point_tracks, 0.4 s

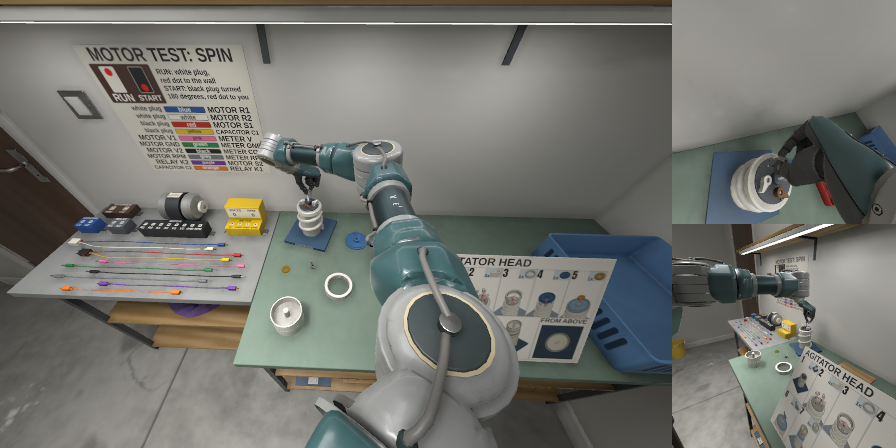R -102 -124 812, 1 70 71, 77 -46 44, 0, tips 15 38 124, 16 57 125, 7 44 65, -10 42 59, -21 41 53. Base. Head -55 45. Camera 692, 0 -70 -71
0: (303.3, 159.0, 0.727)
1: (304.7, 190.0, 0.808)
2: (309.3, 187.8, 0.817)
3: (0.015, 0.038, 0.124)
4: (0.016, 0.057, 0.125)
5: (0.007, 0.044, 0.065)
6: (-0.010, 0.042, 0.059)
7: (-0.021, 0.041, 0.053)
base: (0.000, 0.000, 0.000)
head: (-0.960, 0.787)

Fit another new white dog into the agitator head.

0: (303.5, 161.1, 0.731)
1: (304.9, 191.8, 0.812)
2: (309.4, 189.6, 0.821)
3: (0.016, 0.043, 0.123)
4: (0.017, 0.053, 0.123)
5: (0.007, 0.044, 0.066)
